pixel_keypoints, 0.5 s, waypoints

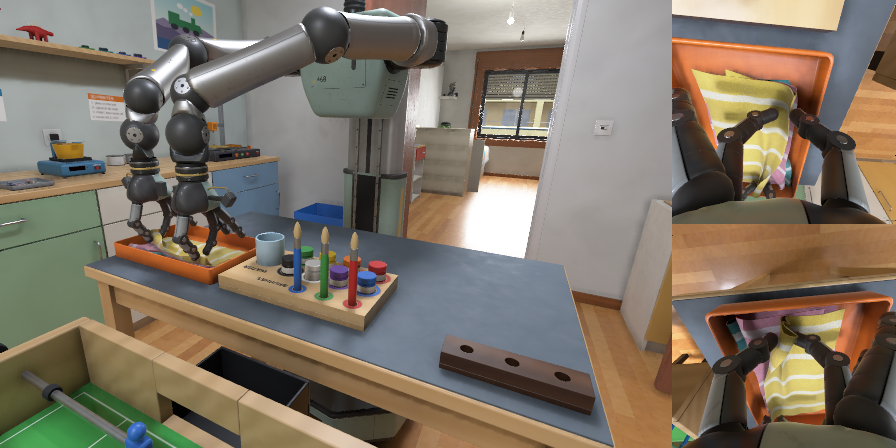R -436 24 850, -2 95 30, 46 -26 85, 12, tips 0 -16 145, 23 100 131, 0 14 147, -23 97 134. L -281 54 734, -1 95 30, -45 26 -85, 12, tips 0 16 145, 23 -100 132, 0 -14 146, -23 -100 131. Base. Camera 318, 2 -96 -29

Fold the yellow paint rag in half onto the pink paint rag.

R316438511309515487324512496t500498500i500502499m500501500r500505495 L364450514356539488371534498t500502500i500497497m500498500r500498498 B500500500
